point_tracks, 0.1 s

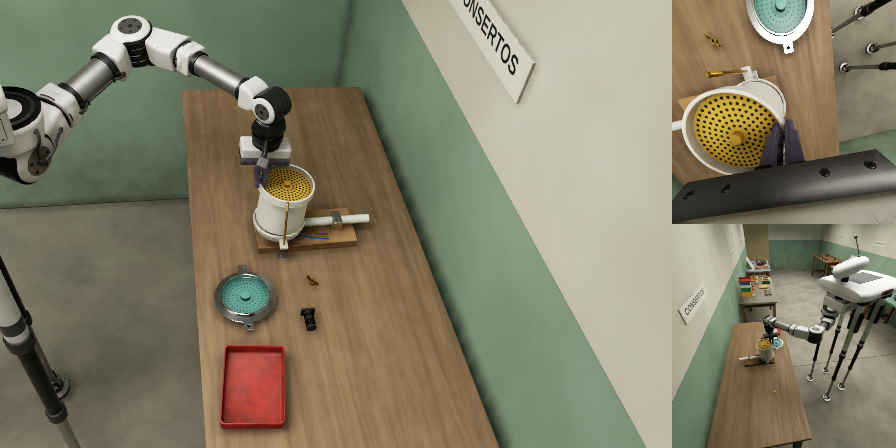R -179 -100 1434, -20 67 72, -96 2 -28, 5. Base. Camera 1200, 13 -67 -73
0: (265.2, 142.0, 1.348)
1: (264.5, 180.7, 1.437)
2: (254.1, 180.7, 1.430)
base: (0.000, 0.000, 0.000)

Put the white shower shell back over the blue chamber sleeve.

0: (261.5, 143.3, 1.347)
1: (262.0, 181.7, 1.437)
2: (253.5, 182.0, 1.432)
